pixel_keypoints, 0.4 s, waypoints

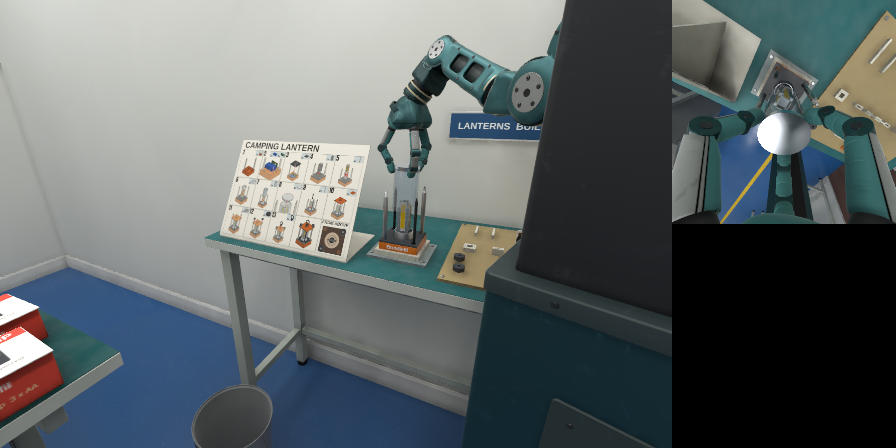R 169 -132 787, 3 94 35, 89 14 -43, 54, tips 0 -36 152, 30 17 152, -31 18 152. Base. Camera 370, -2 -94 -35

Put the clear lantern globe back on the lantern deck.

R570378529557452523580455532t500508498i490492496m510492496 B500500500
